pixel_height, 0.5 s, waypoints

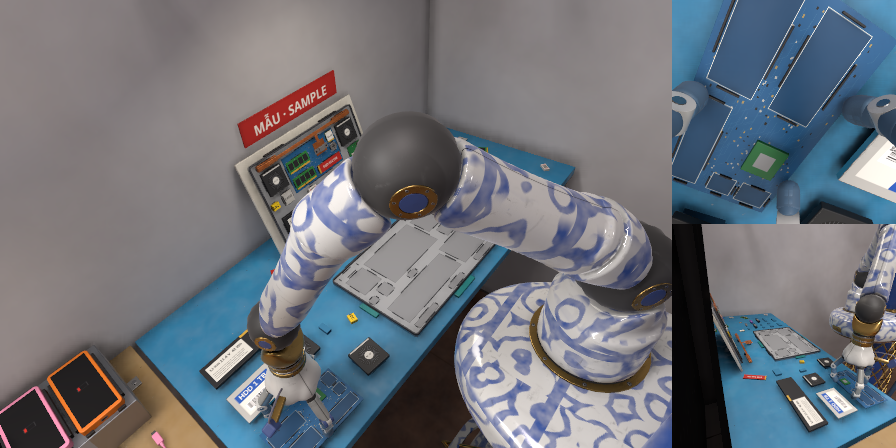R -147 752 359, 0 100 0, -71 0 71, 91, tips 0 -62 146, 41 28 146, -41 28 146. Base. Camera 775, -8 67 74, 99 12 0

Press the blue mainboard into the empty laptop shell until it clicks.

R316369051500500500485t500513500i491491499m509491499 B500500500
